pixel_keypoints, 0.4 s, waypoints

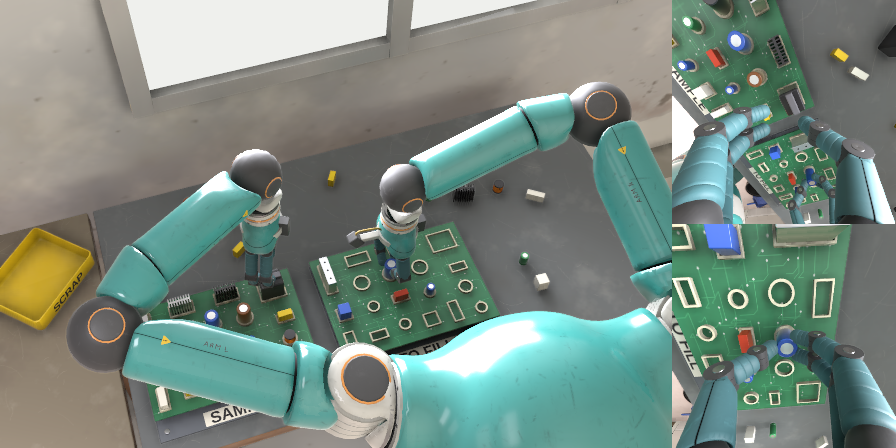R 97 71 1441, -2 53 85, -32 -81 50, 12, tips 0 -14 144, 12 14 146, -12 15 146. L -113 65 1356, -1 57 82, 15 -81 56, 31, tips 0 24 145, 12 -23 146, -12 -23 146. Base. Camera 1289, 1 -56 -83

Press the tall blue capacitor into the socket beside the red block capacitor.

R559514511556575512552560508t500525487i500479491m500478491 L424495501433537502426578500t500501501i500500500m500500500 B500500500
